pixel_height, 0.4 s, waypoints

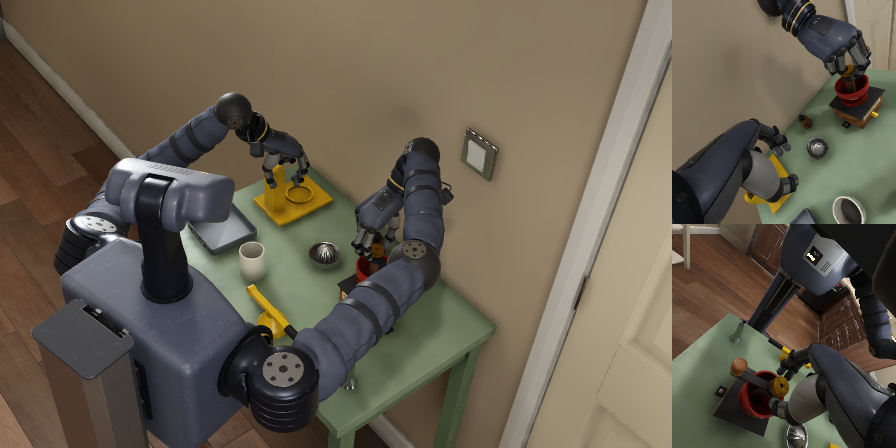R 151 1245 1259, 0 100 0, -81 0 -58, 34, tips 16 22 124, 24 71 125, 7 71 125, -10 40 61, -22 39 55. L -48 1192 1403, 0 100 0, -94 0 -35, 35, tips 15 -22 124, 24 -72 125, 6 -72 125, -10 -40 66, -21 -39 59. Base. Camera 1449, 4 68 73, 100 -5 0

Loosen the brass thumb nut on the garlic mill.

R376248203500514500501t500500500i500500500m500500500r500500504l500500502 L284180257500500500499t500499500i500500500m500500500r500500499l500500500 B500500500
